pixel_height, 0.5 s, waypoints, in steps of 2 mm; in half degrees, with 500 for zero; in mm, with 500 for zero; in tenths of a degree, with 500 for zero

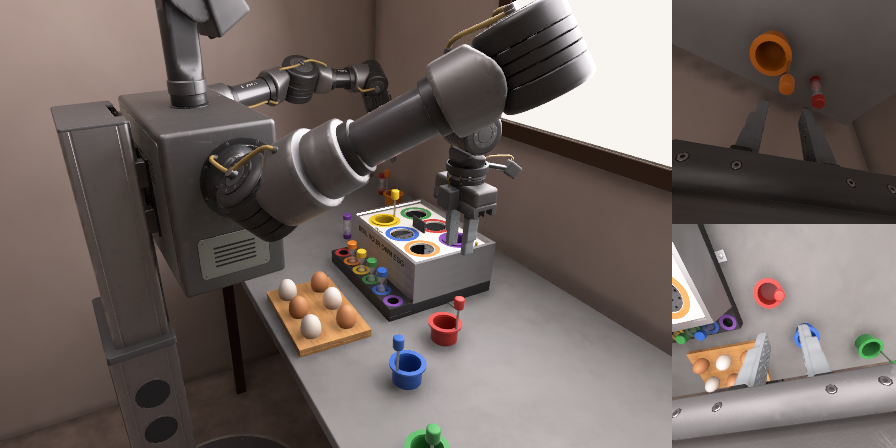R 215 414 781, 0 100 0, 43 0 -90, 33. L 162 494 1546, 23 95 21, -66 0 75, 36. Base. Camera 1459, -1 43 90, 100 2 0

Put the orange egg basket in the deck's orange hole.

R458242523 L387173452500500500500 B500500500
